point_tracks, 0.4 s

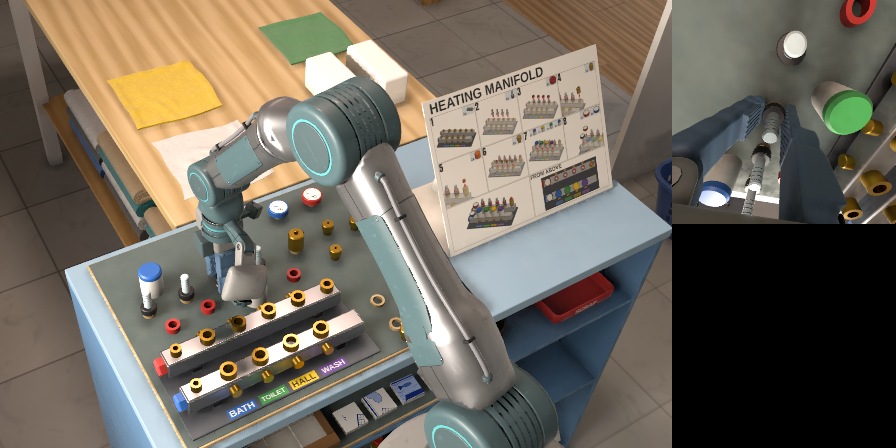R -195 104 1506, -5 71 70, 51 62 -60, 25. Base. Camera 1172, 5 -71 -70
0: (221.7, 233.9, 1.422)
1: (219.2, 273.4, 1.519)
2: (230.4, 290.3, 1.492)
base: (0.000, 0.000, 0.000)

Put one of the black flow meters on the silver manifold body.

0: (219.5, 216.9, 1.369)
1: (215.9, 260.7, 1.463)
2: (229.5, 273.6, 1.444)
